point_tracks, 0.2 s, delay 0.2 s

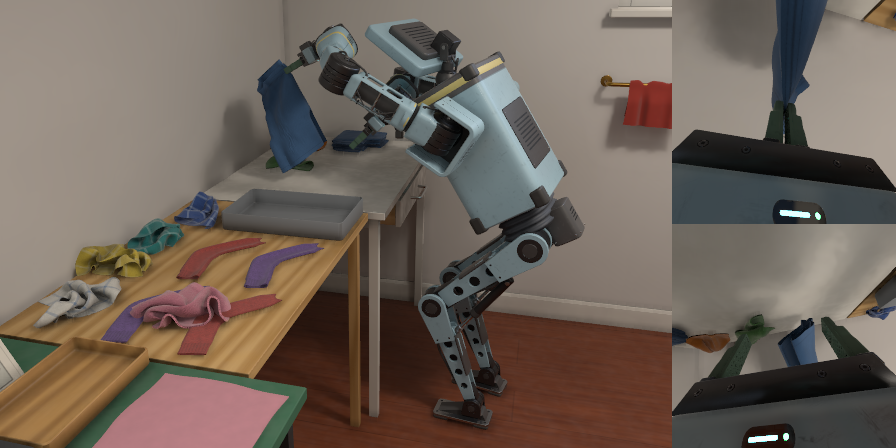R 75 -286 2304, -66 59 46, -30 35 -89, 99. L -160 -522 2253, -82 40 42, -29 34 -89, 5. Base. Camera 1489, -2 -93 -36
0: (380.8, 117.2, 2.249)
1: (361.2, 136.2, 2.357)
2: (351.9, 144.4, 2.251)
10: (316.3, 50.8, 2.202)
11: (286.4, 69.2, 2.242)
12: (289.0, 68.2, 2.264)
base: (0.000, 0.000, 0.000)

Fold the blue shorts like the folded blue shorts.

0: (380.9, 117.2, 2.249)
1: (361.2, 136.2, 2.357)
2: (352.0, 144.4, 2.251)
10: (316.4, 50.9, 2.202)
11: (286.7, 69.1, 2.243)
12: (288.8, 68.3, 2.261)
